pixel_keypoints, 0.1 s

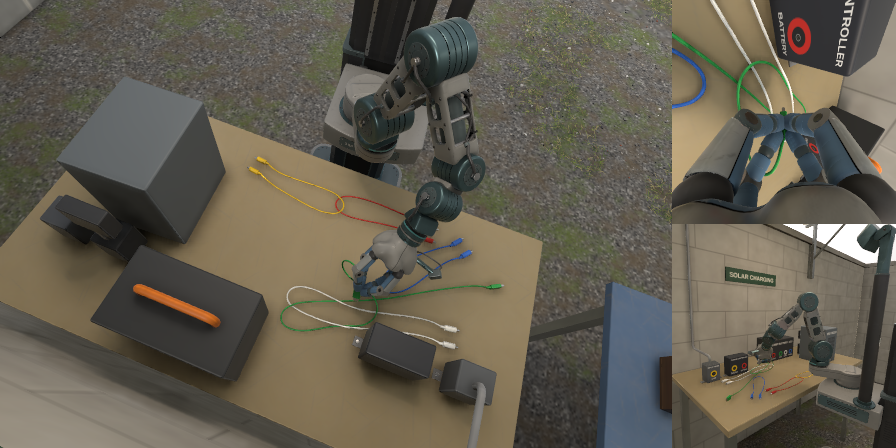R 66 145 861, -54 72 43, -78 -24 -58, 5, tips 0 -9 157, 10 0 157, 0 15 156, -15 0 155. Base. Camera 922, 9 -42 -90

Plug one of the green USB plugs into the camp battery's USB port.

R540532529506587500501583504t500508496i489500494m500492496r506500497 B500500500
